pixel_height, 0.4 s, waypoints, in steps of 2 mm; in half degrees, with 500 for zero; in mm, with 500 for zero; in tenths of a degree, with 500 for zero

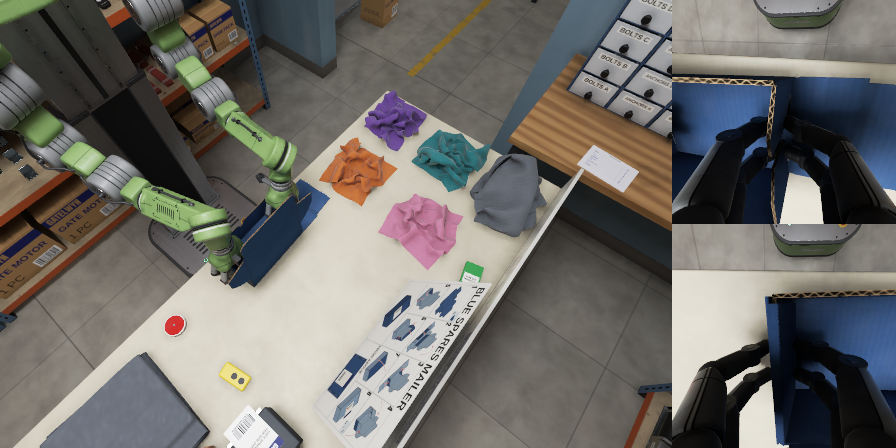R -300 975 357, -3 100 -4, 61 5 79, 22, tips 18 -20 146, 18 18 145, -18 18 144, -18 -20 146. L -181 987 522, -10 98 -19, 60 21 77, 0, tips 18 5 145, 18 -8 146, -18 -7 144, -18 6 143. Base. Camera 1806, -2 89 45, 100 2 0

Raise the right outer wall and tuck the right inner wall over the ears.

R228261444505500497512t500498500i500509503m500510503r500499500 L282218409500500500500t501481489i500529483m500527483r500477487 B500500500
